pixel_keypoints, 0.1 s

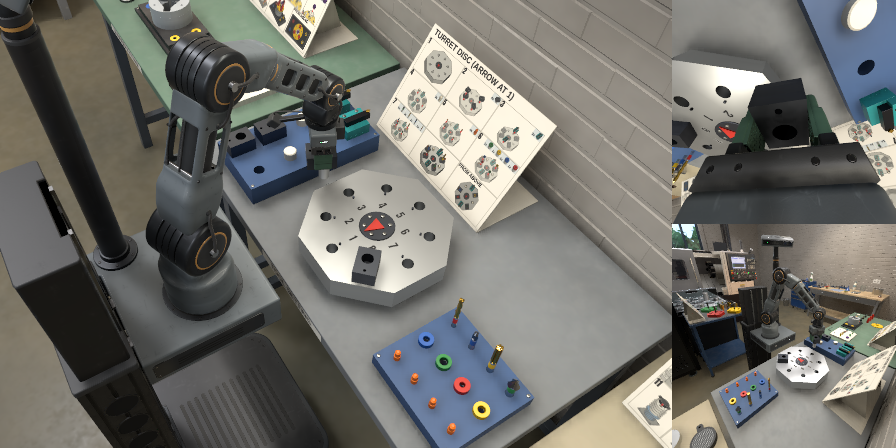R -31 -153 1395, -2 62 79, -11 -78 61, 48. Base. Camera 1153, 2 -62 -78

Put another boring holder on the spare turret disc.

R486355471485431474486403471 B500500500
